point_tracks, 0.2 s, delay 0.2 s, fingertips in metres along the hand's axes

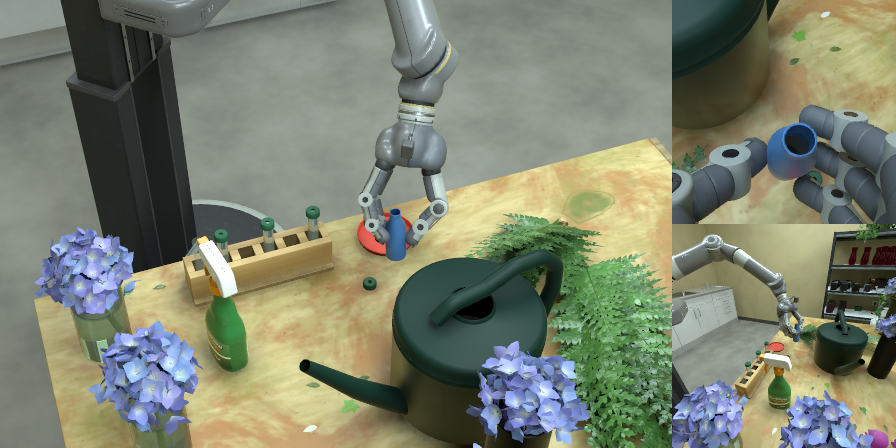R 101 11 1707, -14 98 13, -97 -16 17, 29, tips 0 -23 175, 30 20 177, 0 29 179, -30 19 176. Camera 1378, 0 -70 -71
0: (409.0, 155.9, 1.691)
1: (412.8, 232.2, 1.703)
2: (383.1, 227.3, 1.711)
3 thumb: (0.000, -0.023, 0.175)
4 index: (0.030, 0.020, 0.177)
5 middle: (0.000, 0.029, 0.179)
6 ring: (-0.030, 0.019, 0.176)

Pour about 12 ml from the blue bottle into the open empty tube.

0: (358.1, 130.6, 1.645)
1: (368.1, 203.9, 1.685)
2: (346.6, 203.8, 1.686)
3 thumb: (0.000, -0.025, 0.175)
4 index: (0.030, 0.023, 0.178)
5 middle: (0.000, 0.022, 0.177)
6 ring: (-0.030, 0.024, 0.178)
